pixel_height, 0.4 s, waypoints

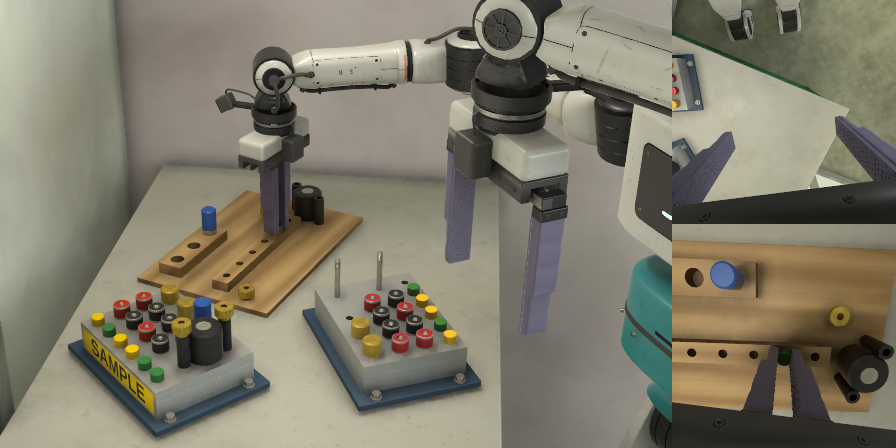R -88 854 1591, 0 100 0, 53 0 85, 16. L 155 551 909, 0 100 0, 40 0 -91, 128. Base. Camera 894, 0 47 88, 100 -1 0

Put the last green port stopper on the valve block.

R283205077500500500492 B500500500
